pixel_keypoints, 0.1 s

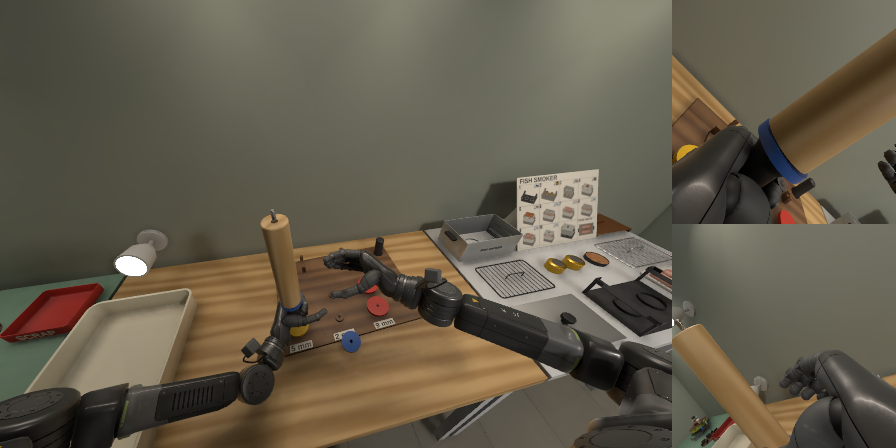R -7 115 493, -97 24 -4, -21 -76 62, 66, tips 15 6 125, 21 87 126, 4 87 126, -13 88 122, -27 90 109. L -57 198 601, 86 -35 37, 51 53 -68, 12, tips 7 -4 123, 20 -28 77, 5 -33 71, -9 -31 67, -19 -30 65. Base. Head -15 36. Camera 647, 0 -80 -59

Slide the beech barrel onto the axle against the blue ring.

R552554502509614514496556503t500500500i500500500m500500500r500500500l500500500 L435642498482617494474600503t500500500i500500500m500499497r499500498l502499498 B500500500
